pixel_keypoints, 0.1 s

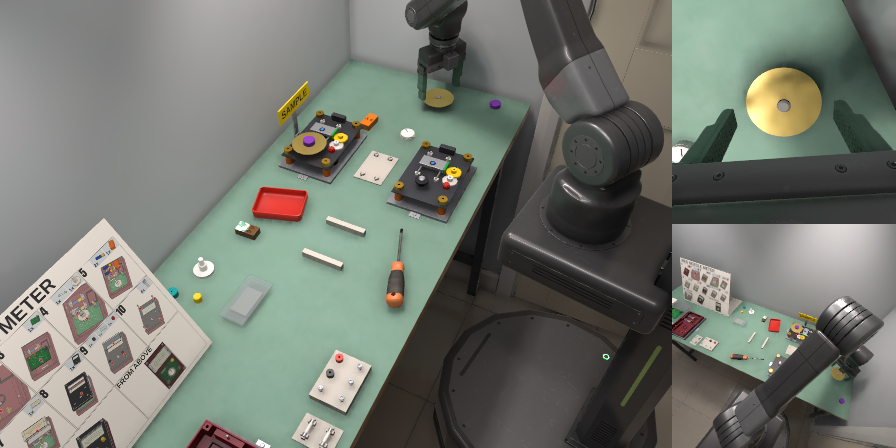R 261 -344 1526, 5 68 73, 86 -40 31, 94. Base. Camera 947, -5 -68 -73

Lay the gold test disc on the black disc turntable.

R604240507 B500500500
